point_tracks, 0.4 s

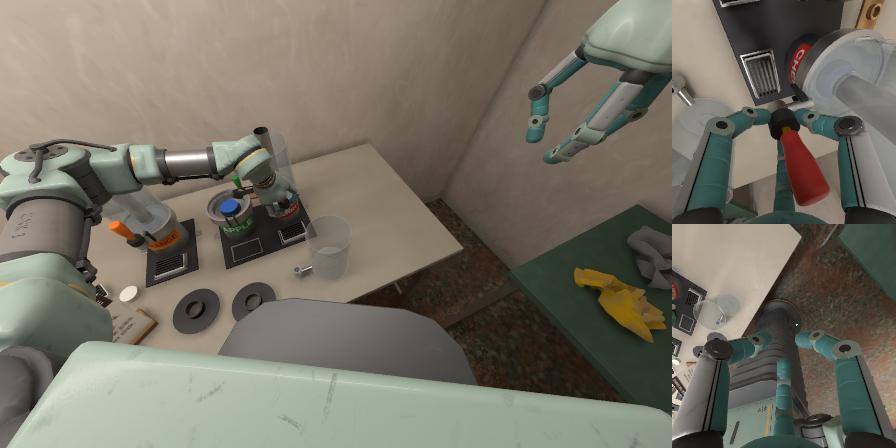R 286 -105 290, 0 59 81, 50 70 -51, 32, tips 0 -24 147, 21 12 146, -21 12 146. L -162 -66 694, 9 30 95, -70 -66 28, 31, tips 0 23 146, 20 -14 146, -20 -11 146. Base. Camera 1526, 0 -59 -81
0: (666.8, 19.3, 0.193)
1: (536.5, 131.7, 0.304)
2: (576.5, 152.6, 0.277)
3: (0.000, -0.024, 0.147)
4: (0.021, 0.012, 0.146)
5: (-0.021, 0.012, 0.146)
10: (268.2, 183.6, 0.580)
11: (277.4, 196.7, 0.701)
12: (287.9, 207.0, 0.687)
13: (0.000, 0.023, 0.146)
14: (0.020, -0.014, 0.146)
15: (-0.020, -0.011, 0.146)
base: (0.000, 0.000, 0.000)

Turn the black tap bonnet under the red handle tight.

0: (666.5, 19.1, 0.193)
1: (536.3, 131.7, 0.303)
2: (576.3, 152.6, 0.277)
4: (0.021, 0.012, 0.147)
5: (-0.020, 0.013, 0.146)
10: (276.9, 183.1, 0.580)
11: (273.1, 199.3, 0.693)
12: (291.8, 203.9, 0.695)
13: (0.000, 0.027, 0.146)
14: (0.024, -0.016, 0.146)
15: (-0.023, -0.013, 0.146)
